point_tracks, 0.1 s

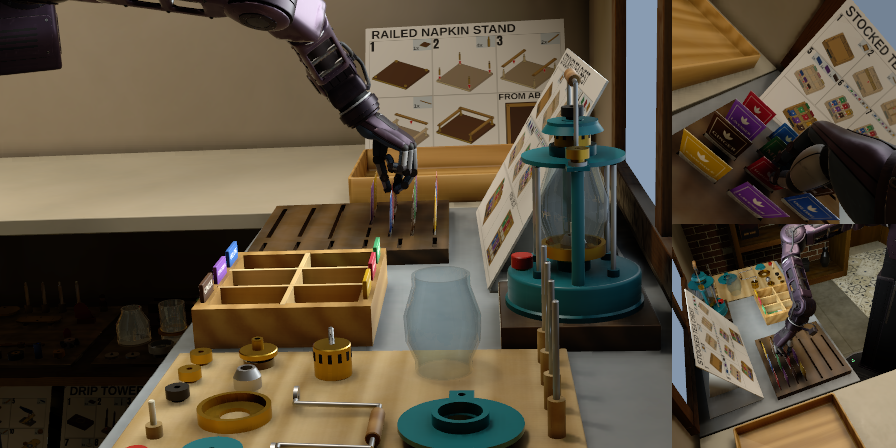R 90 -60 1740, -1 97 25, 100 3 -9, 1, tips 13 31 105, 20 43 106, 6 45 105, -8 34 56, -17 32 50. Base. Camera 1263, -6 -97 -24
0: (394.2, 107.3, 1.711)
1: (386.1, 184.0, 1.741)
2: (399.3, 184.3, 1.739)
3: (0.013, 0.031, 0.105)
4: (0.020, 0.043, 0.106)
5: (0.006, 0.045, 0.105)
6: (-0.008, 0.034, 0.056)
7: (-0.017, 0.032, 0.050)
base: (0.000, 0.000, 0.000)

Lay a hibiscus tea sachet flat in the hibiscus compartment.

0: (394.1, 99.7, 1.708)
1: (386.2, 176.6, 1.739)
2: (399.1, 176.9, 1.737)
3: (0.014, 0.041, 0.102)
4: (0.019, 0.040, 0.104)
5: (0.005, 0.042, 0.104)
6: (-0.008, 0.034, 0.054)
7: (-0.017, 0.033, 0.049)
